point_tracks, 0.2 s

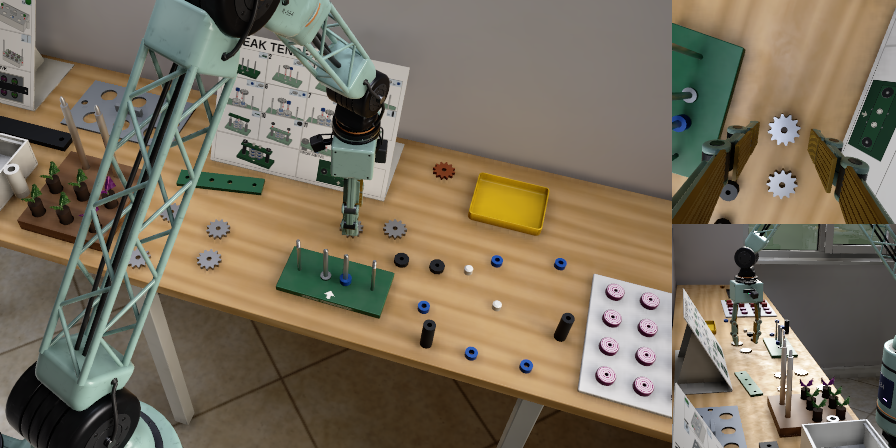R 35 -26 1583, -1 64 77, 13 -76 63, 71. Base. Camera 1265, 1 -64 -77
0: (353.3, 171.5, 1.491)
1: (349.0, 227.1, 1.555)
2: (354.0, 194.7, 1.612)
base: (0.000, 0.000, 0.000)

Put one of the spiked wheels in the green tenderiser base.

0: (352.8, 179.4, 1.508)
1: (348.6, 234.0, 1.572)
2: (353.5, 201.7, 1.629)
